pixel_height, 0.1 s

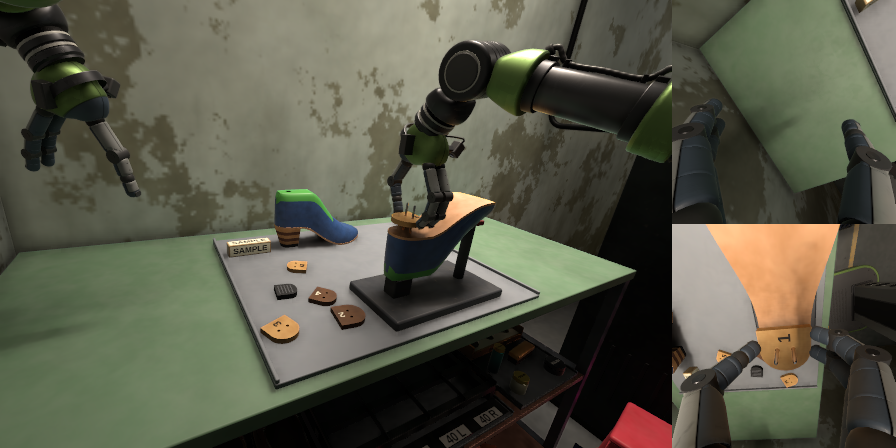R 147 152 532, 0 100 0, 50 0 -87, 53, tips 0 -35 145, 12 36 146, -12 36 146. L -365 114 469, -15 97 20, 98 18 -13, 126, tips 0 75 145, 12 -74 147, -12 -74 147. Base. Camera 342, 3 33 94, 100 -9 0

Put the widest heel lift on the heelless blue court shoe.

R410220176500500500485t500507499i500492499m500493499 L084172227 B500500500
